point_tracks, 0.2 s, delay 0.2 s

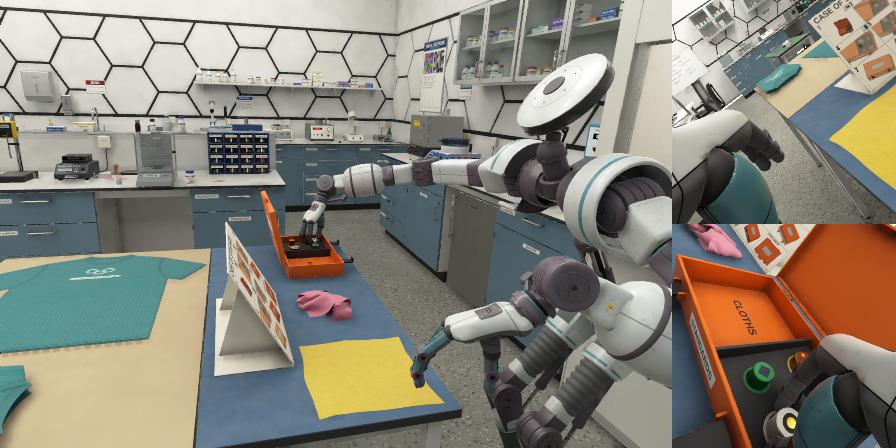R -99 73 1894, -3 96 27, -59 20 -78, 28, tips 22 33 153, 30 82 155, 5 82 154. L 213 276 774, -21 94 27, 98 19 9, 114, tips 22 10 153, 30 -125 155, 6 -125 154. Base. Camera 1445, 3 -96 -28
0: (312.9, 213.1, 1.862)
1: (316.0, 238.3, 1.913)
2: (309.0, 240.8, 1.876)
3: (0.022, 0.033, 0.153)
4: (0.030, 0.082, 0.155)
5: (0.005, 0.082, 0.154)
10: (473.2, 318.2, 0.741)
11: (489.0, 382.9, 0.780)
12: (417.7, 371.3, 0.768)
13: (0.022, 0.010, 0.153)
14: (0.030, -0.125, 0.155)
15: (0.006, -0.125, 0.154)
base: (0.000, 0.000, 0.000)

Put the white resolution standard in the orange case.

0: (312.9, 213.3, 1.862)
1: (316.3, 238.4, 1.916)
2: (308.6, 241.2, 1.874)
3: (0.022, 0.031, 0.153)
4: (0.030, 0.086, 0.155)
5: (0.005, 0.086, 0.154)
10: (473.0, 318.1, 0.742)
11: (480.3, 381.5, 0.779)
12: (426.3, 372.7, 0.770)
13: (0.021, -0.008, 0.153)
14: (0.030, -0.108, 0.155)
15: (0.006, -0.107, 0.154)
